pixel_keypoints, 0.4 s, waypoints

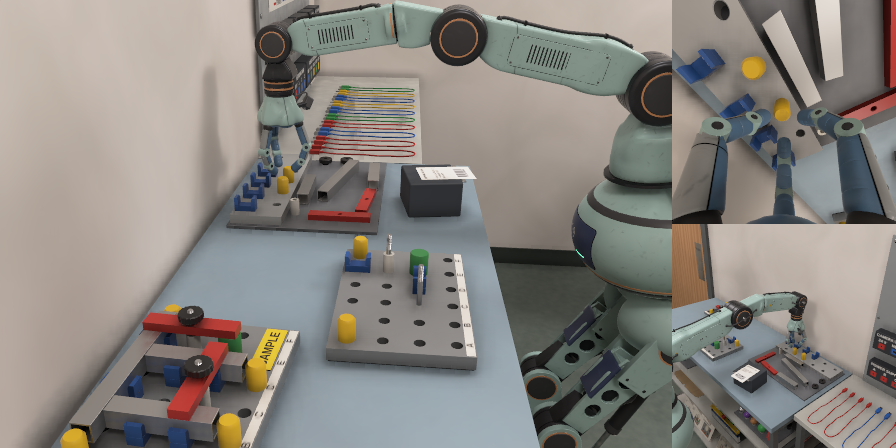R -113 -126 1328, 1 91 41, 40 37 -84, 36, tips 0 -26 146, 22 13 146, -22 13 146. Base. Camera 1370, 0 -91 -41

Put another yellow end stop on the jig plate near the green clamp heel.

R443352513441427514450440510t500499500i501500500m500500500 B500500500
